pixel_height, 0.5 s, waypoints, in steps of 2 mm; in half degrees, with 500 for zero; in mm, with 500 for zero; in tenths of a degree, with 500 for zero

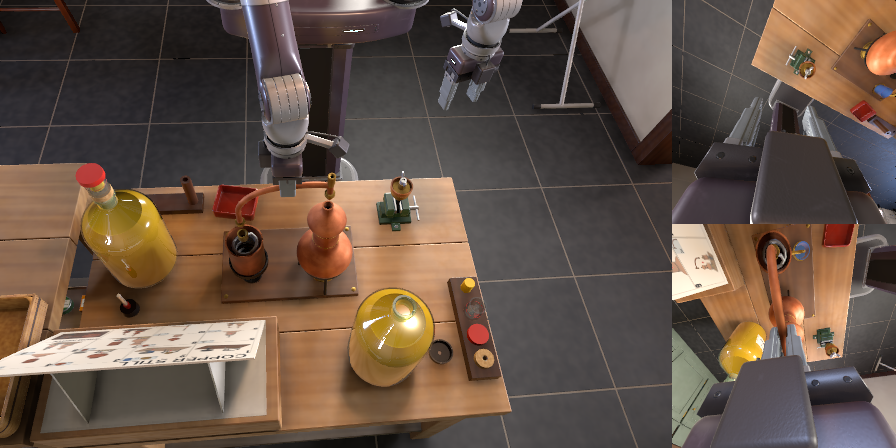R -48 722 507, -1 100 1, -8 -1 100, 11. L 299 699 732, -1 100 1, -92 0 -39, 60. Base. Camera 1813, 5 86 51, 100 -6 0

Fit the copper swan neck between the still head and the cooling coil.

R289190539499500500496 L457096557500500500499 B500500500
